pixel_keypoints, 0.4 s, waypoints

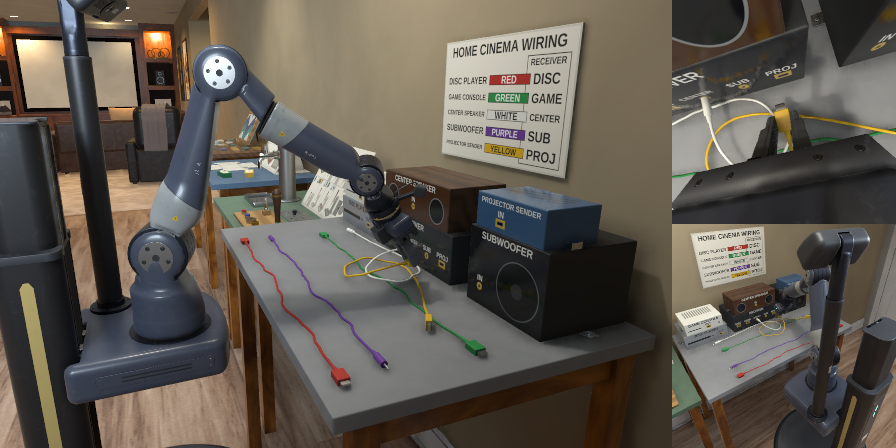R 166 77 1080, 46 78 41, 38 25 -89, 20. Base. Camera 420, -1 -96 -26

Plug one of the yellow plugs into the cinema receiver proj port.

R556493501576555493581559509 B501499500
